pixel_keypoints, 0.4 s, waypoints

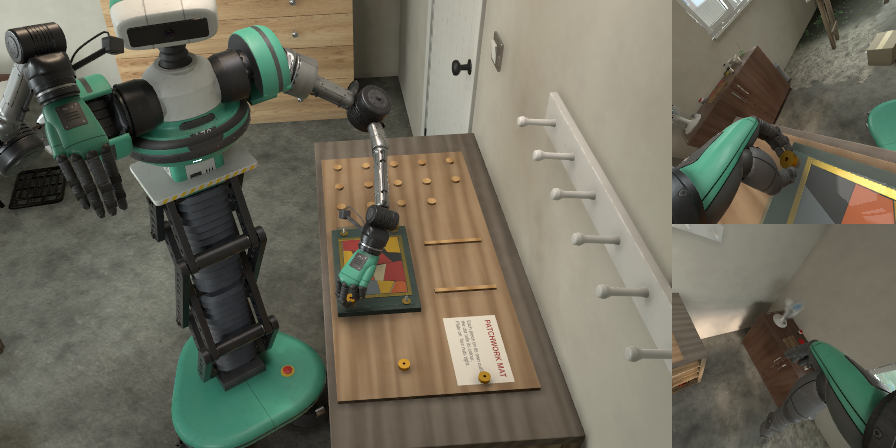R -352 -61 1040, 3 75 66, 54 54 -64, 96, tips 15 -12 123, 21 106 124, 4 106 125, -13 107 122, -28 104 102. L 37 182 1695, 2 76 64, 63 -51 59, 20, tips 15 -28 124, 24 -63 126, 7 -63 125, -9 -41 57, -21 -40 52. Base. Camera 1319, -4 -75 -66

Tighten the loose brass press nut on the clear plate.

R248338501258410501283467501 L515556499519607494509606508t501490497i499509498m500507497r499497498l500498499 B501500500
